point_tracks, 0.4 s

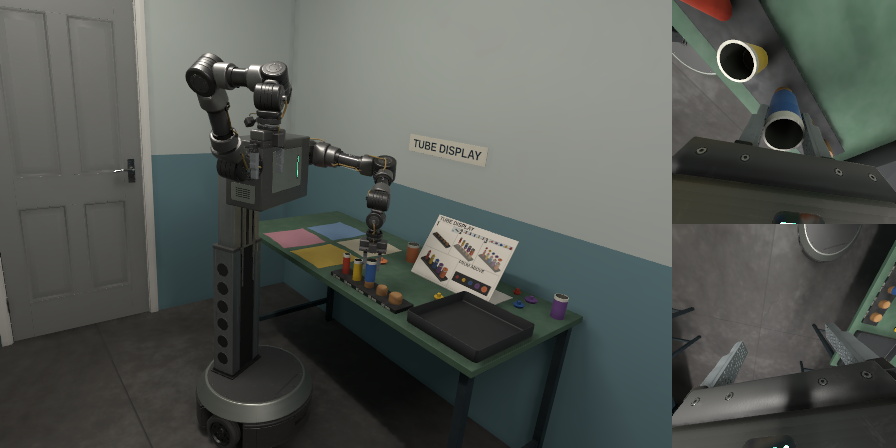R -198 -151 1333, -7 95 30, 46 -23 86, 110. L 146 179 1921, -7 95 30, 98 12 -14, 44. Base. Camera 1636, 7 -95 -30
0: (267.5, 128.6, 1.297)
1: (252.6, 173.9, 1.277)
2: (279.0, 167.8, 1.388)
10: (373.0, 238.8, 1.886)
11: (377.8, 267.0, 1.917)
12: (362.6, 265.0, 1.926)
base: (0.000, 0.000, 0.000)

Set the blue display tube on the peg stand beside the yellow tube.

0: (267.5, 128.5, 1.297)
1: (252.6, 173.7, 1.277)
2: (279.0, 167.7, 1.389)
10: (372.7, 241.2, 1.890)
11: (377.0, 269.3, 1.920)
12: (363.0, 267.4, 1.929)
